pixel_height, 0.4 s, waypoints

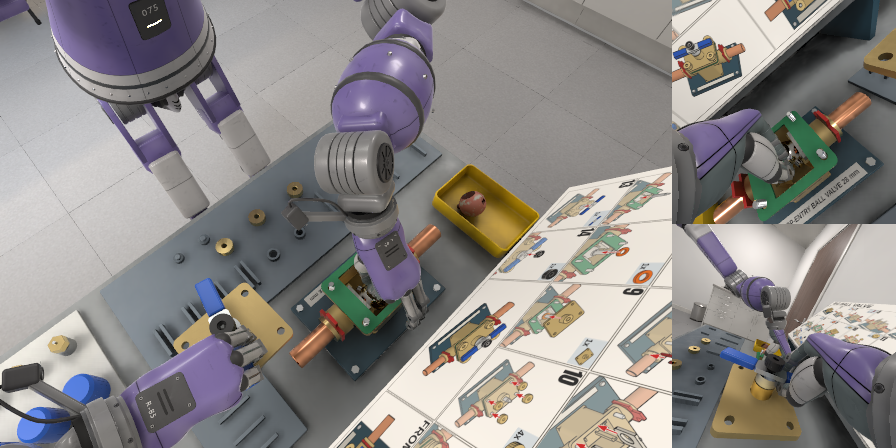R -109 461 87, 30 89 35, 81 -43 39, 0, tips 16 45 121, 24 52 124, 5 41 119, -11 43 56. L 44 557 198, -10 98 14, -59 -18 79, 38, tips 14 -34 125, 17 -51 125, 4 -124 122, -14 -121 116. Base. Camera 605, -2 88 48, 100 2 0

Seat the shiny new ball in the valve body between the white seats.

R245351146501500501500t501526487i494479488m499492494r500501501 L371283050500500500484t505480494i500502499m500500500r500500500 B500500500
